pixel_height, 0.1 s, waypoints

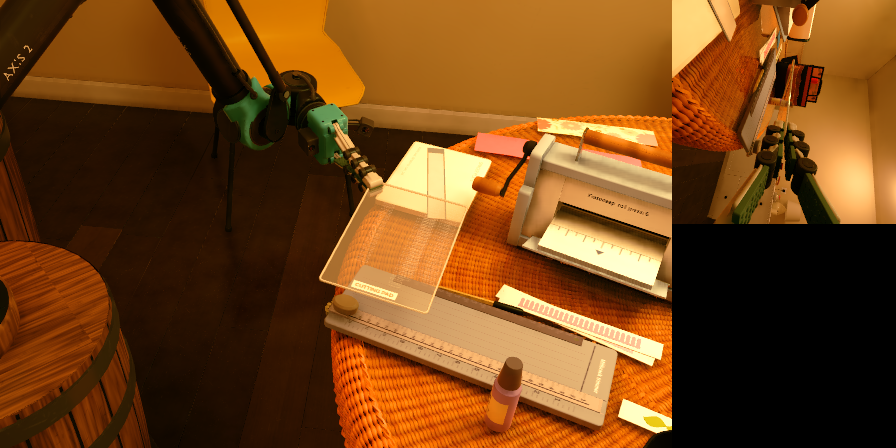R 71 573 847, 48 9 -87, -3 -99 -12, 2. Camera 668, 2 61 79, 100 -3 0

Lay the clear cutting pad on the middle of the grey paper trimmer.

R415206102511517496498
